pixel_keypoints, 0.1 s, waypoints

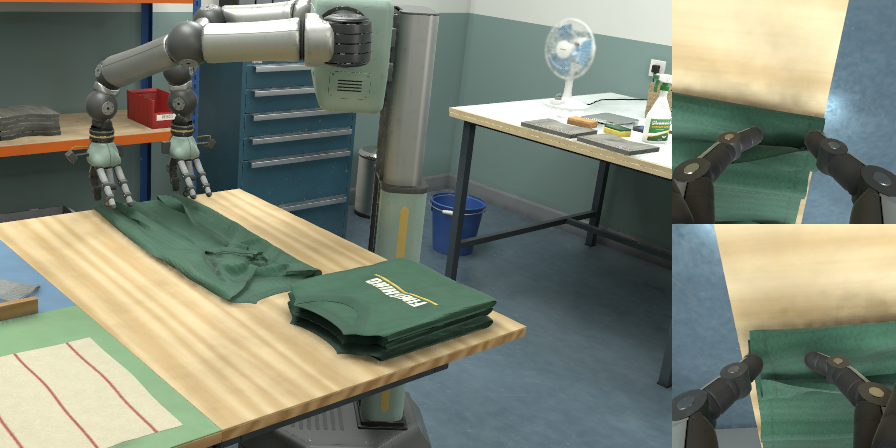R -412 -96 2354, -7 94 32, 63 30 -72, 35, tips 0 -27 145, 23 103 129, 0 25 146, -23 102 129. L -586 -67 2221, -8 95 32, -64 -29 71, 35, tips 0 27 145, 23 -103 129, 0 -26 147, -23 -103 129. Base. Camera 733, 8 -94 -32

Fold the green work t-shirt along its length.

R346382500339443501352452499t500500500i500500500m500500500r500500500 L267393502263456503273466500t500500500i500500500m500500500r500500501 B500500500
